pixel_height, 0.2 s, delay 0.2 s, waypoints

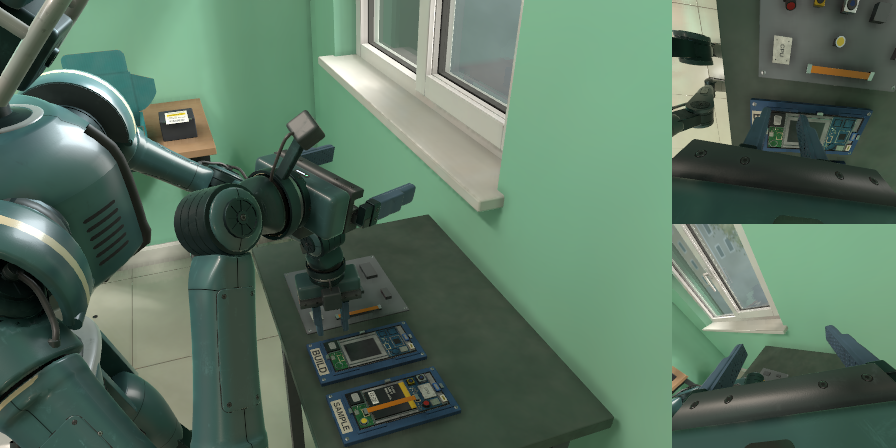R 23 287 574, 64 16 75, 74 12 -66, 110. L -27 710 786, 5 100 3, 98 -5 19, 37. Base. Camera 757, -1 53 85, 100 3 0

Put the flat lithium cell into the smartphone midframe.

R361173470 L331300056530544484530 B500500500
